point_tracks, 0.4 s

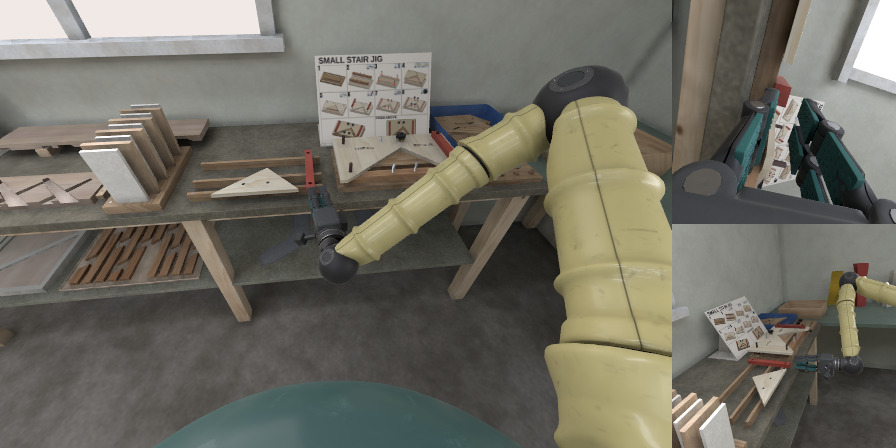R -49 -74 729, -24 -69 68, 0 -70 -71, 23. Base. Head -2 45. Camera 494, 0 -71 -71
0: (326.4, 226.6, 0.647)
1: (317.4, 201.7, 0.744)
2: (316.6, 189.6, 0.714)
base: (0.000, 0.000, 0.000)
head: (-0.041, 0.784)

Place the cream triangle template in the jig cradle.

0: (284.8, 231.7, 0.643)
1: (282.3, 206.6, 0.743)
2: (279.7, 193.1, 0.709)
base: (0.000, 0.000, -0.001)
